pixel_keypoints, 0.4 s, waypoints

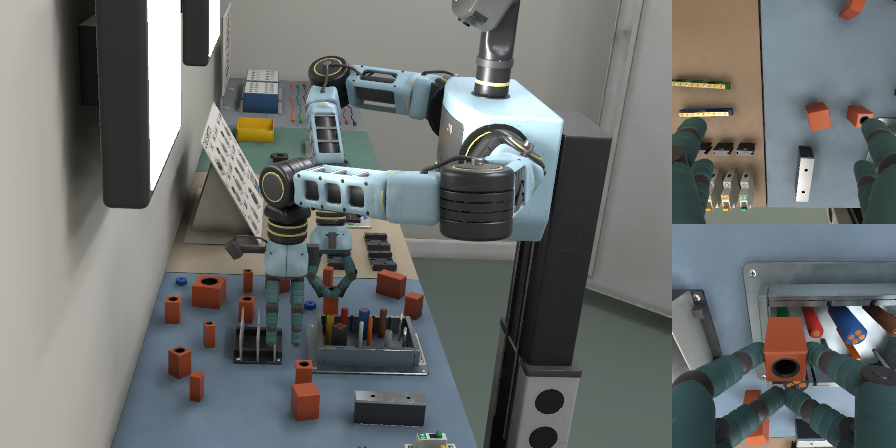R -11 134 1690, 0 100 10, 100 0 8, 23, tips 19 -18 131, 19 21 131, -19 6 126, -19 -6 126. L -81 145 1337, -6 93 36, -6 -36 93, 112, tips 19 66 131, 19 -66 131, -19 -66 131, -19 66 131. Base. Camera 1722, 6 -93 -36

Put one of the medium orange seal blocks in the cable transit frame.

R494517502486607503500607502t500516494i500474489m500491495r500509495 L450531500 B500500500
